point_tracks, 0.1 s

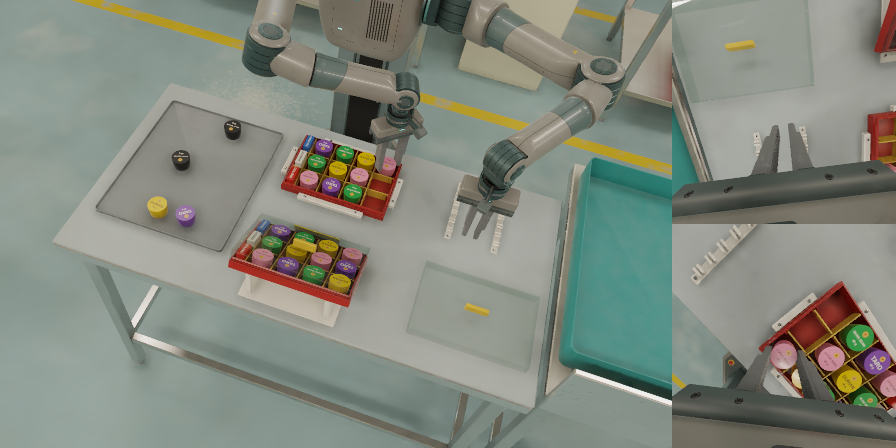R 142 -167 1641, -8 58 81, -91 29 -30, 46. L 330 18 1464, -9 57 81, -95 -30 11, 17. Base. Camera 1277, 8 -57 -81
0: (394.3, 131.0, 1.544)
1: (397.8, 158.6, 1.651)
2: (376.4, 164.9, 1.632)
10: (484.6, 200.4, 1.367)
11: (463.0, 227.9, 1.466)
12: (477.7, 232.5, 1.462)
base: (0.000, 0.000, 0.000)

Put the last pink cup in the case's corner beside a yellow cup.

0: (393.9, 132.7, 1.548)
1: (397.1, 160.2, 1.656)
2: (376.4, 166.3, 1.637)
10: (484.7, 200.3, 1.367)
11: (463.1, 227.9, 1.467)
12: (477.8, 232.5, 1.462)
